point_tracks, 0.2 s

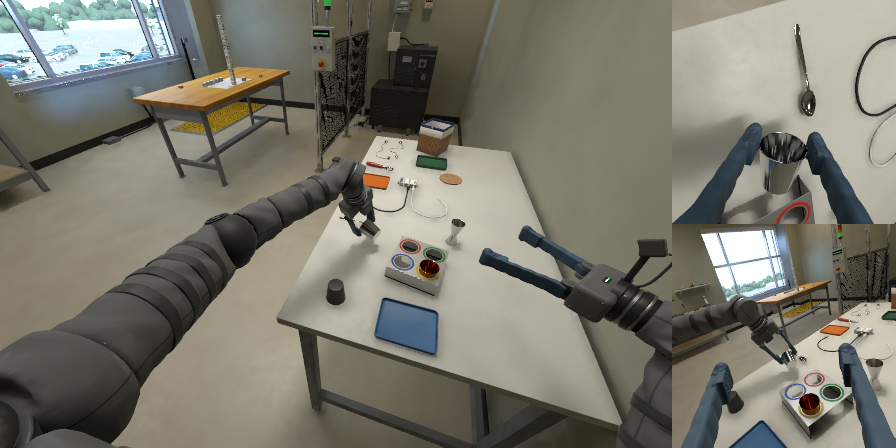R 331 41 511, -54 -46 70, 84 -29 46, 124. L 92 1 881, 24 49 84, 69 -69 21, 52. Camera 637, 0 -77 -64
0: (582.4, 282.8, 0.426)
1: (485.8, 257.2, 0.477)
2: (526.4, 232.9, 0.544)
10: (356.4, 203.3, 0.781)
11: (370.0, 215.8, 0.888)
12: (355.4, 230.9, 0.874)

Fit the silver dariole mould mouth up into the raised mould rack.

0: (582.2, 282.7, 0.426)
1: (485.7, 257.2, 0.477)
2: (526.3, 232.9, 0.544)
10: (356.3, 204.0, 0.771)
11: (373.0, 214.9, 0.873)
12: (358.5, 227.1, 0.873)
